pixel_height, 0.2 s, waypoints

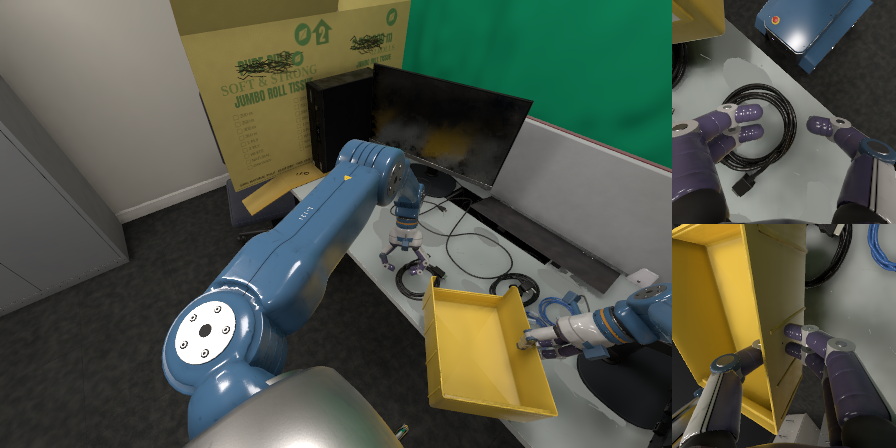R 402 624 226, -48 87 10, 87 49 -12, 0, tips 0 -9 144, 12 8 145, -12 8 145. L 188 705 474, -1 89 -45, -96 12 26, 43, tips 0 32 130, 12 -28 130, -12 -28 130. Camera 770, -1 72 69, 100 2 0

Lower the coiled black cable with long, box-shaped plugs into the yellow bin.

R525348145499500502500t500524486i500479489m500480489 L402272060501500500497t500497499i500502499m500502499
